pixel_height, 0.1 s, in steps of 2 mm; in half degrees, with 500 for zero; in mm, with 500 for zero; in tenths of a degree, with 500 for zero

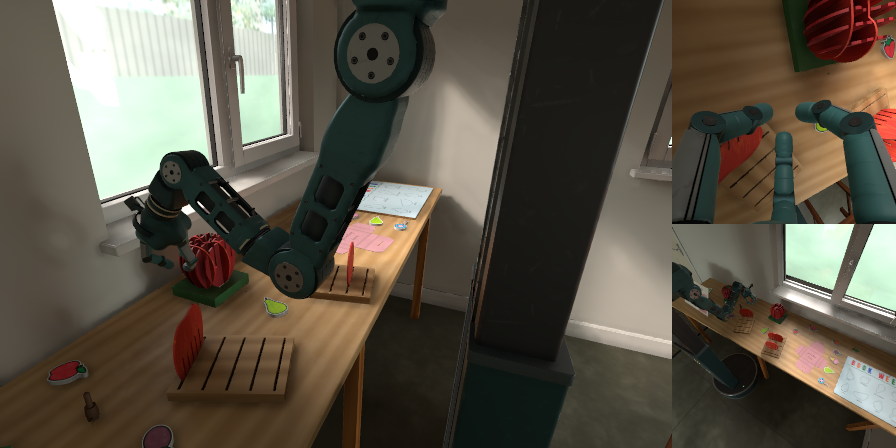R -333 382 717, -4 89 46, 90 -17 41, 26, tips 0 -21 152, 19 11 153, -19 11 152. Base. Camera 1353, 0 38 92, 100 -1 0

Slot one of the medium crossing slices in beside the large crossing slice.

R180278476498523507499t500500500i499500500m501500500 B500500500
